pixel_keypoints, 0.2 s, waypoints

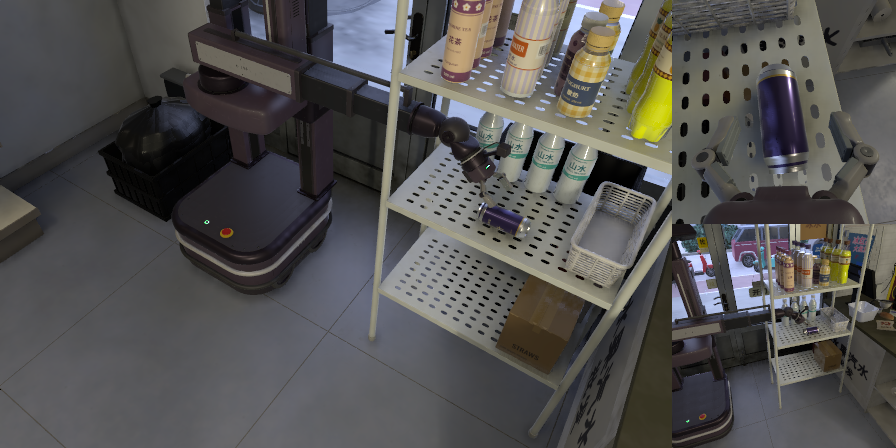R 398 -63 1221, 60 80 5, -66 53 -53, 70. Camera 912, 0 -71 -71

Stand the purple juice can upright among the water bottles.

R635401502673447502655475502
